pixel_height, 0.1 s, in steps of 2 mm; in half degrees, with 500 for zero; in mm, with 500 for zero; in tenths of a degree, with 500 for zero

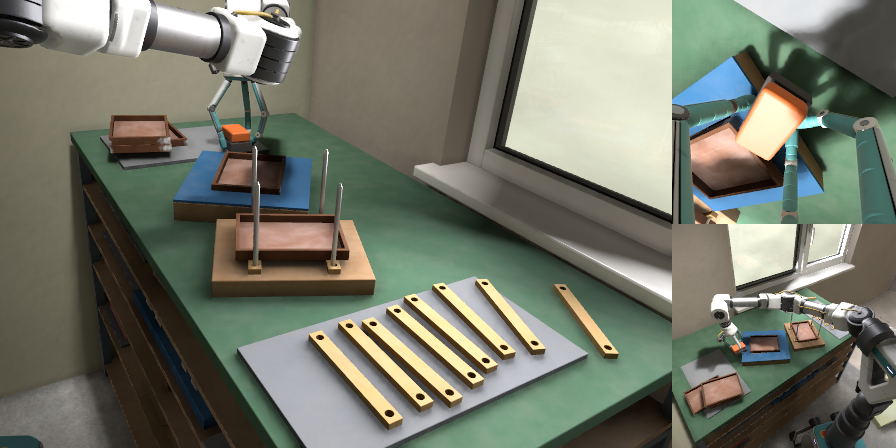R -181 432 1260, 4 98 -21, 86 8 51, 36, tips 0 -42 199, 5 15 193, -6 14 193. Base. Camera 1290, 4 44 90, 100 -8 0

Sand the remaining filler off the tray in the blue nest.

R244147429500500500485t500537491i499483497m503472494 B500500500
